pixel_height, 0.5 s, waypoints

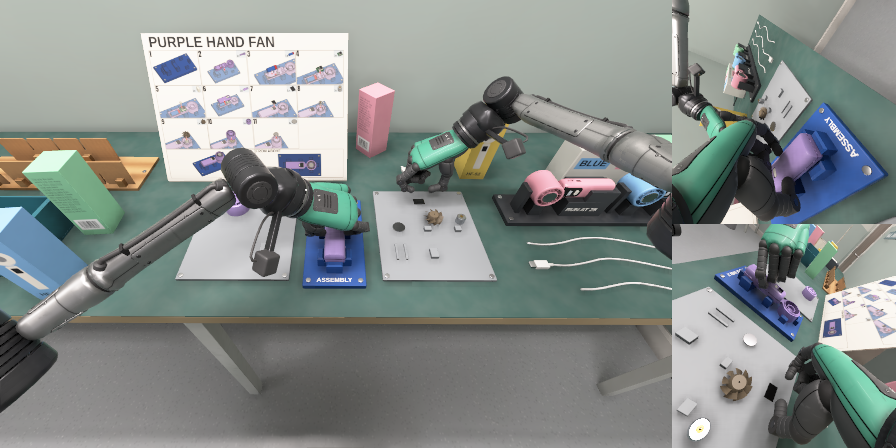R 180 428 468, -3 100 0, -100 -3 -4, 16, tips 17 25 107, 17 69 108, 7 43 74, -10 40 66, -22 39 59. L -1 415 345, 0 92 39, -100 1 -3, 18, tips 17 -23 107, 17 -68 108, 6 -45 63, -10 -43 56, -22 -42 51. Base. Head 0 39. Camera 450, 0 75 66, 100 0 0

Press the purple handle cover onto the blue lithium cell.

R419192023500500500501t500500500i500500500m500500499r500500499l500500500 L335232035500500500501t500501500i500499500m500500500r500501500l501501500 B500500500
